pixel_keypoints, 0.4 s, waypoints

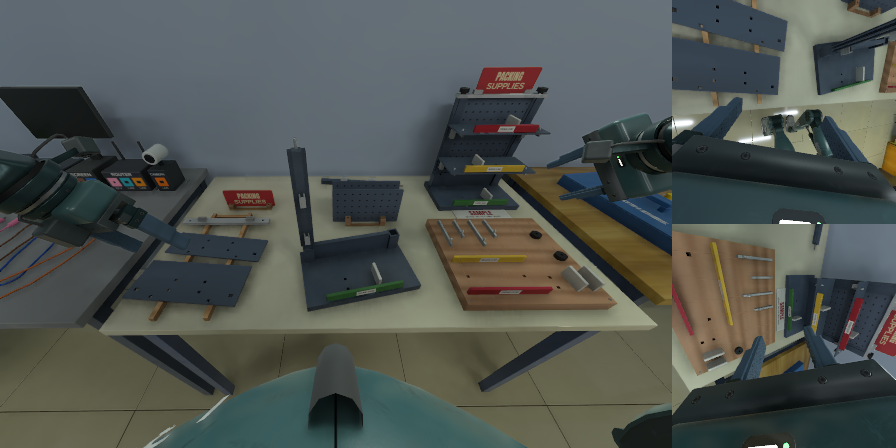R 430 -84 426, 3 11 99, -27 -96 11, 54. L -294 31 366, 34 51 79, 93 -7 -35, 110. Base. Head 0 42. Camera 477, 0 -74 -67

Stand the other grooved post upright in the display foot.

R810392500 B502494522
